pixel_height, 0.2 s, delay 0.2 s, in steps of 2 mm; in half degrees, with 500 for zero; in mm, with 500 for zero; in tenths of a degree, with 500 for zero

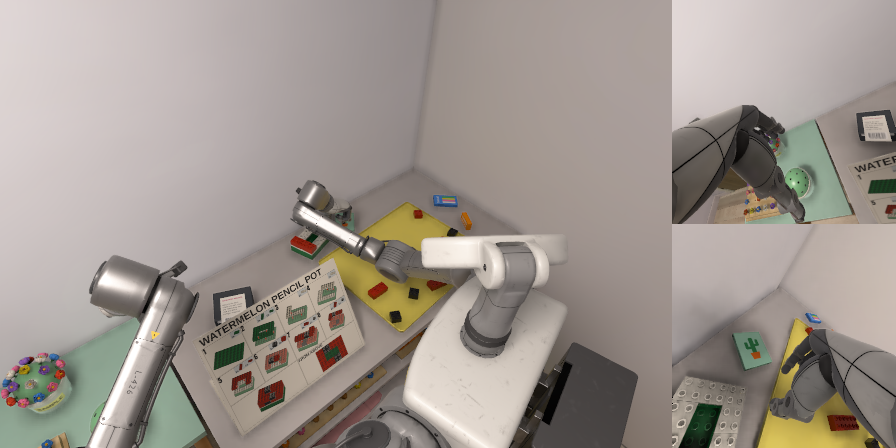R -5 1012 1092, 0 100 0, 78 0 62, 26, tips 14 21 134, 16 80 136, 7 47 80, -11 43 71. L -390 675 458, 0 100 0, 79 0 -62, 104, tips 9 10 133, 25 -112 135, 6 -113 135, -11 -113 131. Base. Camera 1913, -1 68 73, 100 1 0

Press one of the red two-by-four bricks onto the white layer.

R353226455500506501502t500499501i500502500m500500500r500501500 L138319619500500500500 B500500500
